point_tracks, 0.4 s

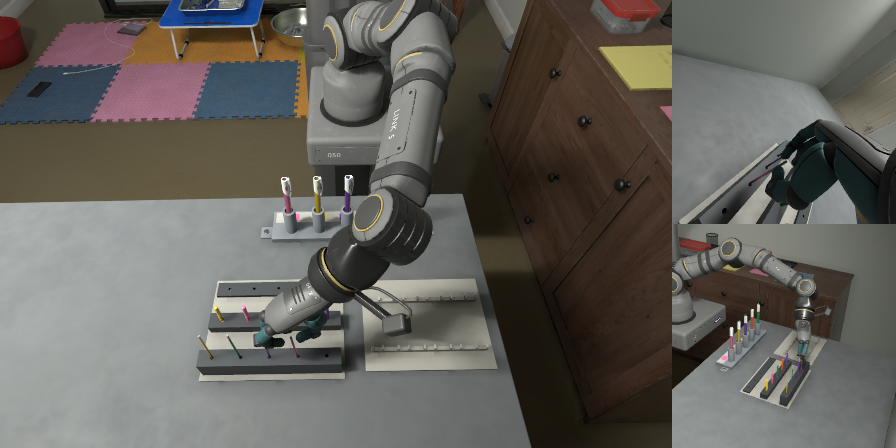R -59 149 525, -9 64 76, -96 16 -25, 6, tips 15 26 90, 15 52 92, 5 36 62. Base. Camera 602, -2 -62 -79
0: (289.5, 292.1, 0.433)
1: (298.7, 338.0, 0.528)
2: (278.8, 342.6, 0.522)
3: (0.015, 0.026, 0.090)
4: (0.015, 0.052, 0.092)
5: (0.005, 0.036, 0.062)
base: (0.000, 0.000, 0.000)

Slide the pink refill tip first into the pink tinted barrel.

0: (289.7, 292.1, 0.433)
1: (296.7, 338.6, 0.527)
2: (281.3, 342.1, 0.522)
3: (0.015, 0.032, 0.090)
4: (0.016, 0.044, 0.092)
